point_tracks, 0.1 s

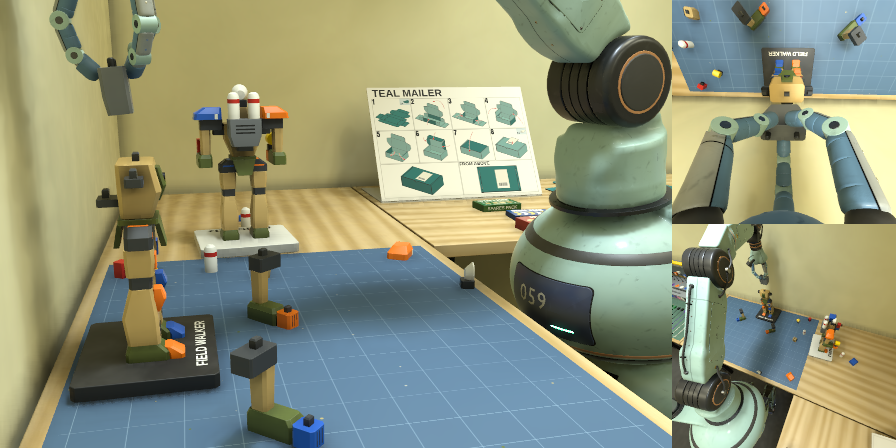R -212 -158 657, -1 96 26, -29 25 -92, 22, tips 0 -16 144, 12 3 144, -25 14 146. Base. Camera 1099, 0 -97 -23
0: (113.6, -65.0, 0.626)
1: (134.4, 64.3, 0.677)
2: (109.8, 65.4, 0.638)
3: (0.000, -0.016, 0.144)
4: (0.012, 0.003, 0.144)
5: (-0.025, 0.014, 0.146)
base: (0.000, 0.000, 0.000)

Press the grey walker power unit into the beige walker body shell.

0: (97.9, -36.8, 0.626)
1: (115.5, 90.8, 0.670)
2: (99.1, 92.5, 0.645)
3: (0.000, -0.010, 0.142)
4: (0.002, 0.003, 0.140)
5: (-0.010, 0.005, 0.140)
